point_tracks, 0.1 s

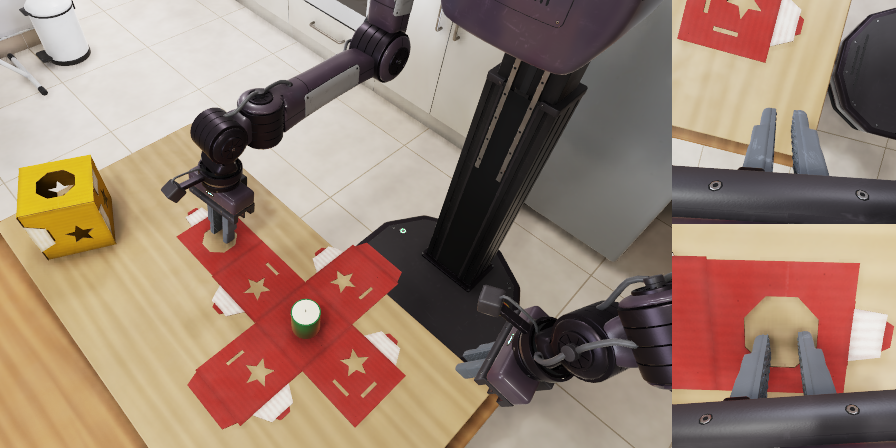R -204 12 882, -14 69 71, -77 -53 36, 22. L 181 188 659, -37 36 86, 58 -63 51, 12. Base. Camera 1495, 5 -61 -79
0: (219.9, 179.4, 0.798)
1: (229.6, 236.1, 0.875)
2: (213.7, 223.7, 0.890)
10: (533.3, 351.1, 0.556)
11: (474.5, 353.6, 0.668)
12: (463.9, 372.2, 0.651)
base: (0.000, 0.000, 0.000)

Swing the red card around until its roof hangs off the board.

0: (210.6, 186.6, 0.793)
1: (226.9, 238.9, 0.877)
2: (211.0, 226.5, 0.893)
10: (532.7, 351.7, 0.556)
11: (474.0, 354.1, 0.667)
12: (463.3, 372.6, 0.651)
